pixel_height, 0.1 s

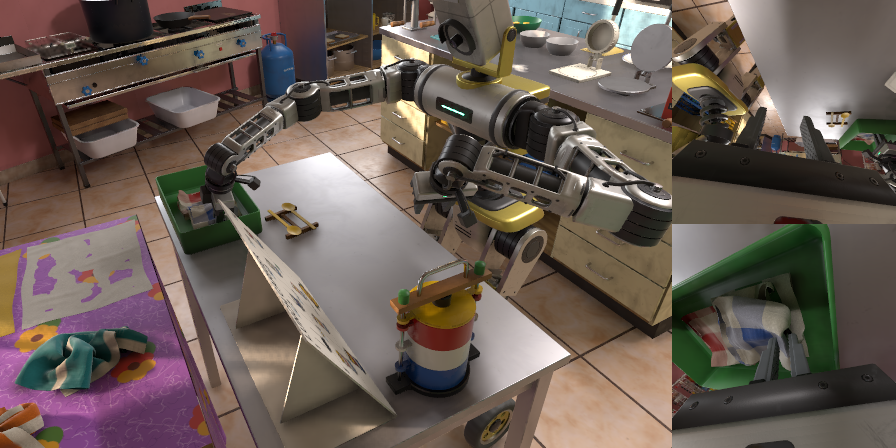R -336 708 1109, -24 93 27, 36 34 -87, 15. L 177 547 873, -7 81 58, -99 0 -12, 48. Base. Camera 757, -2 56 83, 100 4 0

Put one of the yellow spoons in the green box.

R217217048499500499503 L431205211
